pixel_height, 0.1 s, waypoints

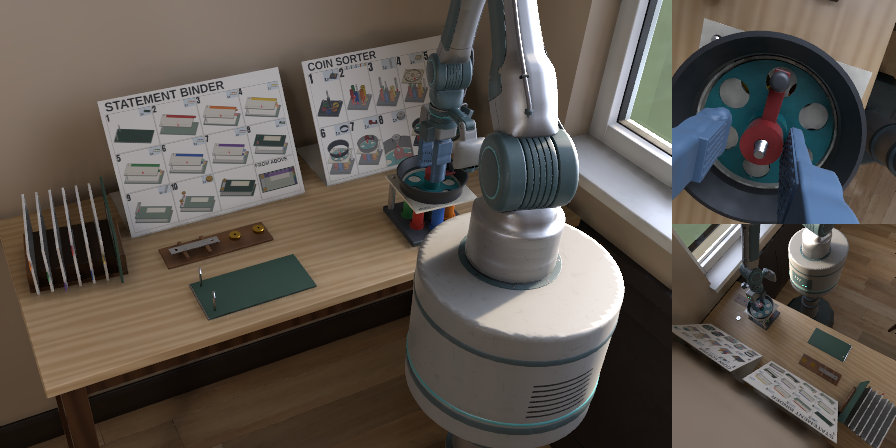R 245 937 1462, 0 100 1, 39 1 -92, 43. Base. Camera 1076, 2 59 81, 100 -3 0

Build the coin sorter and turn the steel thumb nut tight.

R436173144499499500500 B500499500
